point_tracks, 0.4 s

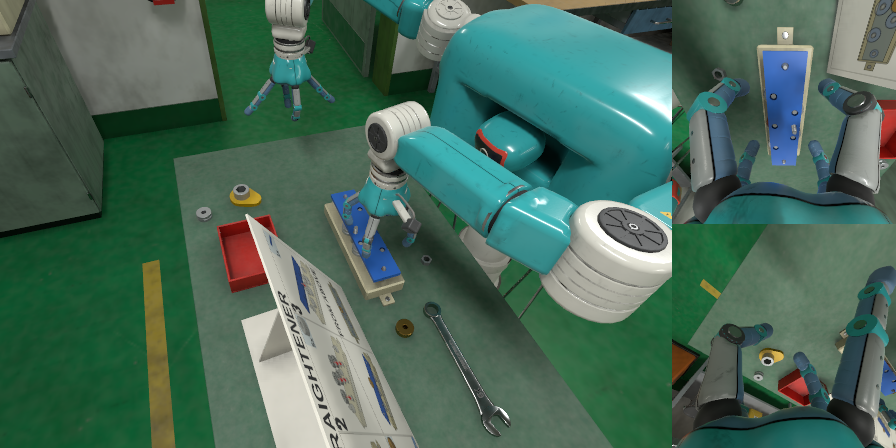R -99 -253 857, -6 66 75, 35 72 -60, 37, tips 0 -25 123, 94 0 111, 0 25 123, -94 0 110. L 75 11 698, -5 66 75, -41 67 -62, 95, tips 0 54 123, 54 0 123, 0 -54 123, -54 0 123. Base. Camera 640, 5 -66 -75
0: (288.7, 55.1, 0.767)
1: (286.8, 101.6, 0.874)
2: (293.9, 115.6, 0.840)
3: (0.000, -0.025, 0.123)
4: (0.094, 0.000, 0.111)
5: (0.000, 0.025, 0.123)
6: (-0.094, 0.000, 0.110)
10: (386.5, 179.7, 0.608)
11: (364.9, 252.1, 0.663)
12: (387.1, 208.5, 0.734)
13: (0.000, 0.054, 0.123)
14: (0.054, 0.000, 0.123)
15: (0.000, -0.054, 0.123)
16: (-0.054, 0.000, 0.123)
base: (0.000, 0.000, 0.000)

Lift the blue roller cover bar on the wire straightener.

0: (288.7, 55.1, 0.767)
1: (286.8, 101.6, 0.874)
2: (294.0, 115.5, 0.840)
4: (0.097, 0.000, 0.107)
5: (0.000, 0.026, 0.123)
6: (-0.096, 0.000, 0.108)
10: (385.0, 185.1, 0.616)
11: (363.6, 256.1, 0.671)
12: (385.9, 212.6, 0.742)
